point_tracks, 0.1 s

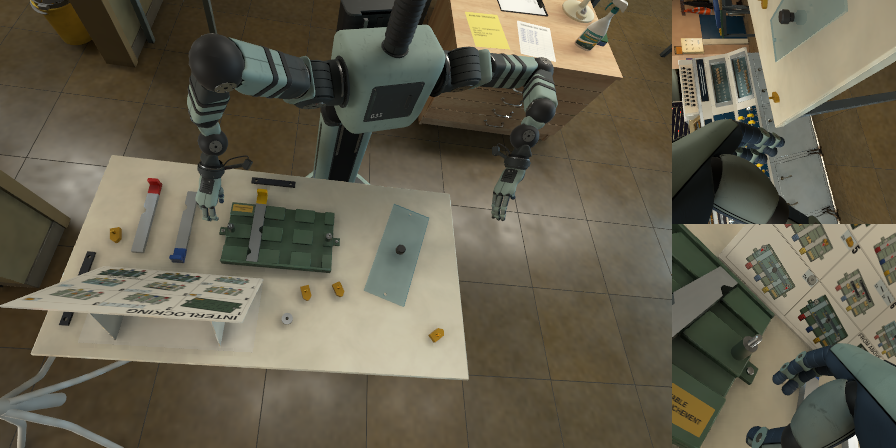R -336 -43 928, -12 41 91, -24 87 -42, 42, tips 12 12 104, 20 67 106, 5 66 105, -9 34 56. L 500 -53 972, 34 76 56, 71 -59 37, 81, tips 13 10 103, 18 -89 104, 3 -89 105, -11 -90 102. Base. Camera 923, 13 -40 -91
0: (206.3, 186.2, 0.819)
1: (220.7, 198.6, 0.941)
2: (212.0, 217.3, 0.915)
3: (0.012, 0.012, 0.104)
4: (0.020, 0.067, 0.106)
5: (0.005, 0.066, 0.105)
6: (-0.009, 0.034, 0.056)
10: (501.3, 171.1, 0.905)
11: (512.1, 195.7, 0.991)
12: (494.3, 215.1, 0.954)
13: (0.013, 0.010, 0.103)
14: (0.018, -0.089, 0.104)
15: (0.003, -0.089, 0.105)
16: (-0.011, -0.090, 0.102)
base: (0.000, 0.000, 0.000)

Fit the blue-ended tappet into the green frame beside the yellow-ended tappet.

0: (197.8, 188.3, 0.814)
1: (216.5, 202.1, 0.936)
2: (200.8, 217.9, 0.910)
3: (0.012, 0.011, 0.104)
10: (501.4, 171.0, 0.905)
11: (512.0, 195.6, 0.991)
12: (494.3, 215.1, 0.954)
base: (0.000, 0.000, 0.001)
